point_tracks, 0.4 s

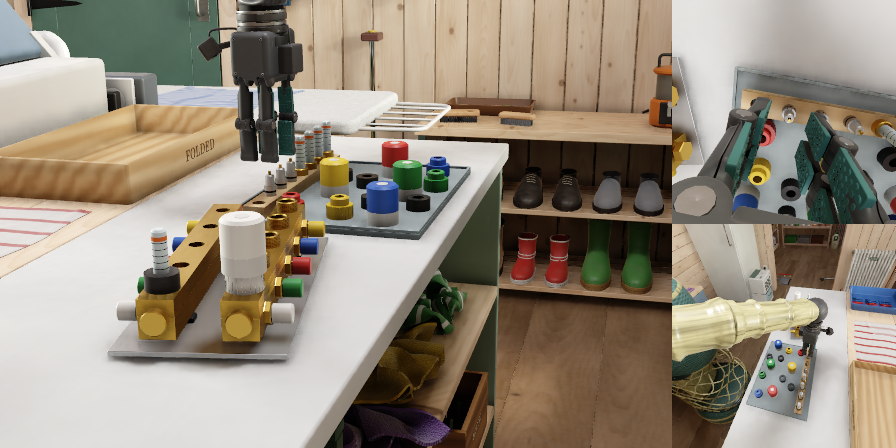R -89 -104 1260, 3 96 27, 41 -26 87, 36. Camera 350, -2 -96 -28
0: (262.4, 50.5, 1.228)
1: (256.8, 147.4, 1.236)
2: (277.0, 139.3, 1.285)

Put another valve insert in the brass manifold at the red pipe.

0: (263.2, 53.7, 1.234)
1: (256.6, 150.0, 1.243)
2: (277.3, 141.9, 1.292)
